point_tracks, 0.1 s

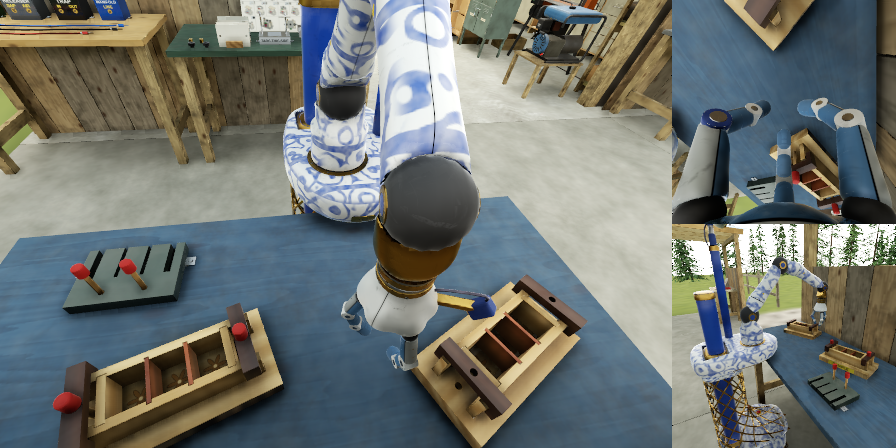R 69 152 421, -1 67 74, -68 54 -49, 37, tips 0 -26 147, 23 13 146, -23 13 147. Base. Camera 570, 4 -69 -72
0: (398.3, 287.8, 0.332)
1: (396.2, 316.8, 0.435)
2: (371.8, 346.2, 0.407)
3: (0.000, -0.026, 0.147)
4: (0.023, 0.013, 0.146)
5: (-0.023, 0.013, 0.147)
base: (0.000, 0.000, 0.000)

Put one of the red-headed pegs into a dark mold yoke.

0: (346.0, 273.8, 0.336)
1: (353.1, 306.1, 0.439)
2: (331.9, 333.4, 0.412)
3: (0.000, -0.024, 0.147)
4: (0.021, 0.012, 0.146)
5: (-0.021, 0.012, 0.147)
